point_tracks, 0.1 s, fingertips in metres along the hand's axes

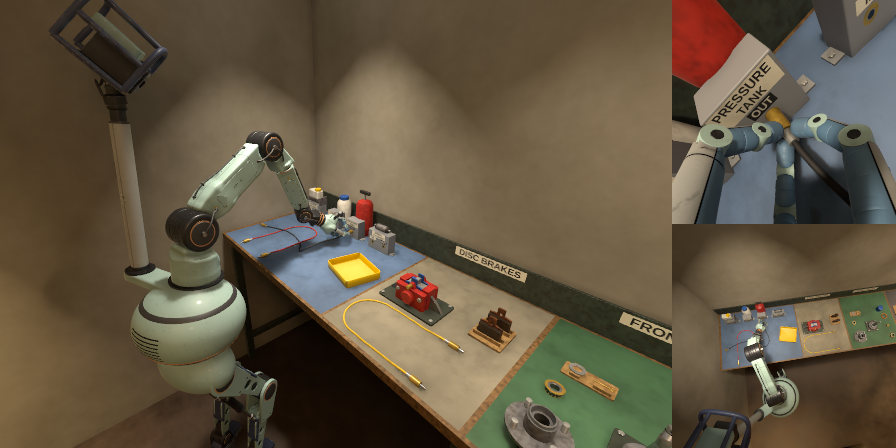R 50 38 1490, 76 35 55, -28 94 -21, 10, tips 0 -9 141, 13 9 143, -12 9 143. Base. Camera 1534, 0 -91 -41
0: (325.9, 222.0, 1.424)
1: (346.4, 227.9, 1.494)
2: (344.6, 233.9, 1.487)
3 thumb: (0.000, -0.009, 0.141)
4 index: (0.013, 0.009, 0.143)
5 middle: (-0.012, 0.009, 0.143)
base: (0.000, 0.000, 0.000)

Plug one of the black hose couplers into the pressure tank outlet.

0: (325.1, 221.0, 1.420)
1: (345.6, 227.1, 1.489)
2: (344.0, 232.8, 1.483)
3 thumb: (0.000, -0.007, 0.140)
4 index: (0.012, 0.008, 0.143)
5 middle: (-0.011, 0.009, 0.143)
